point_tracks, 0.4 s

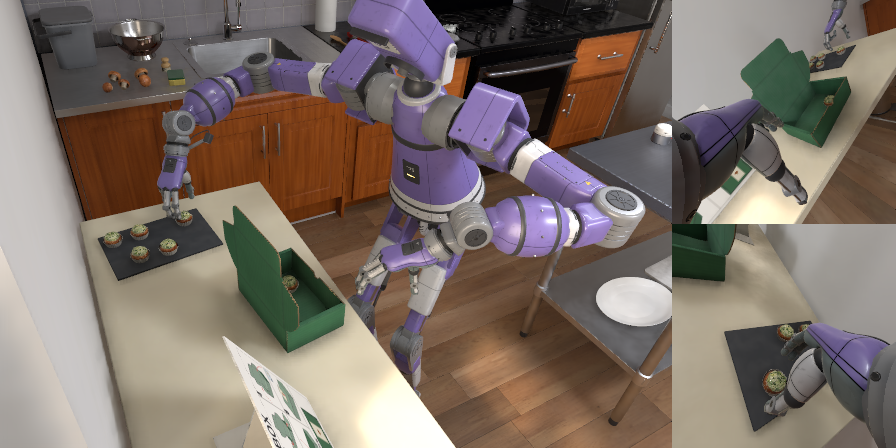R -421 -53 1454, 6 76 64, -26 64 -73, 76, tips 15 1 125, 24 92 125, 7 92 125, -10 40 66. L 107 128 1094, -22 78 59, 98 16 15, 96, tips 15 12 123, 21 -104 125, 4 -106 126, -13 -106 122. Base. Camera 1772, 5 -80 -60
0: (171.1, 167.9, 1.376)
1: (190.4, 193.6, 1.489)
2: (174.1, 214.8, 1.419)
3: (0.015, 0.001, 0.125)
4: (0.024, 0.092, 0.125)
5: (0.007, 0.092, 0.125)
6: (-0.010, 0.040, 0.066)
10: (403.7, 240.9, 1.023)
11: (413.2, 288.7, 1.102)
12: (359.6, 280.5, 1.085)
13: (0.015, 0.012, 0.123)
14: (0.021, -0.104, 0.125)
15: (0.004, -0.106, 0.126)
16: (-0.013, -0.106, 0.122)
base: (0.000, 0.000, 0.000)

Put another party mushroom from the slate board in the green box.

0: (171.5, 180.5, 1.400)
1: (188.0, 208.3, 1.500)
2: (177.3, 222.6, 1.454)
3: (0.015, 0.017, 0.125)
4: (0.024, 0.073, 0.125)
5: (0.007, 0.072, 0.125)
10: (403.6, 240.9, 1.023)
11: (413.2, 288.7, 1.102)
12: (359.5, 280.5, 1.086)
14: (0.021, -0.106, 0.124)
16: (-0.013, -0.107, 0.122)
